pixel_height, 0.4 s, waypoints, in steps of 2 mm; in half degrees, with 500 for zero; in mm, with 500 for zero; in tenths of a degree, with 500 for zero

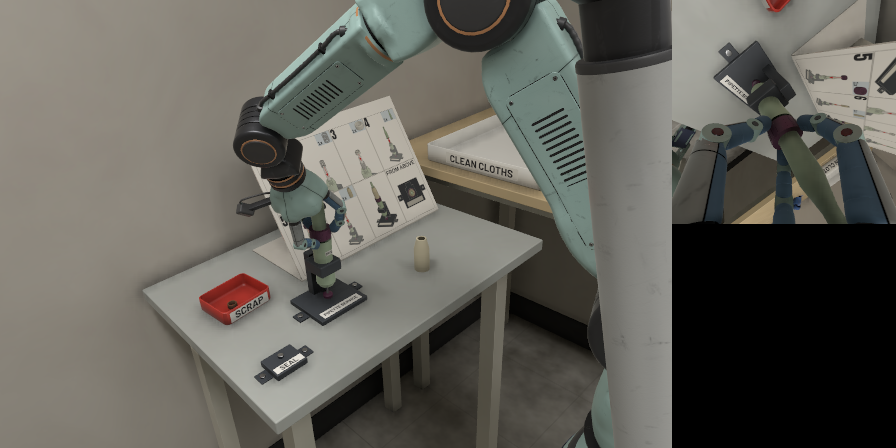R -72 434 824, 20 87 44, 35 -49 80, 34, tips 0 -25 146, 22 12 147, -22 13 146. Base. Camera 1351, -4 46 89, 100 10 0

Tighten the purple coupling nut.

R316229458501603498485t500511496i480493491m517492492 B500500500
